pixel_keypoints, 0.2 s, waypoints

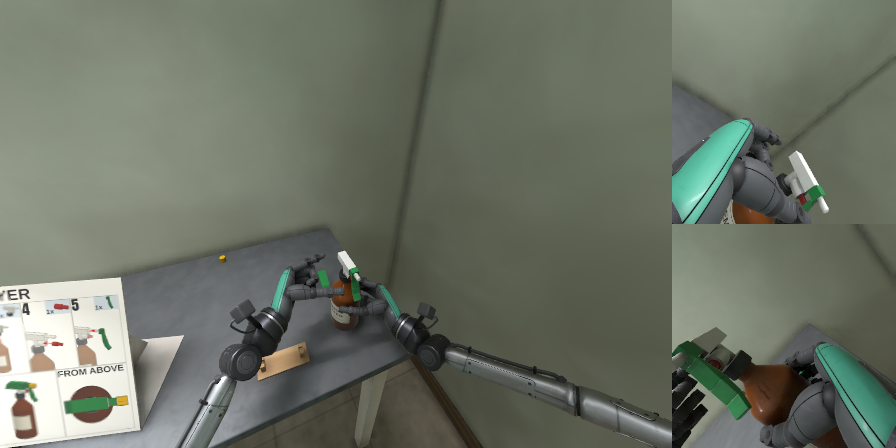R 29 179 584, -98 -4 21, 20 -56 81, 74, tips 15 4 125, 21 94 128, 4 92 125, -12 93 122, -27 88 110. L -17 106 503, 92 -22 33, 39 58 -71, 63, tips 14 6 125, 15 -100 126, 6 -43 74, -10 -40 66, -21 -39 60. Base. Camera 1444, 0 -83 -56

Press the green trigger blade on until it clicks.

R566613494514631489520582500t500497500i500500500m500503500r500503500l499506498 L434598498497596493483551503t500499500i500500500m500500500l500500500
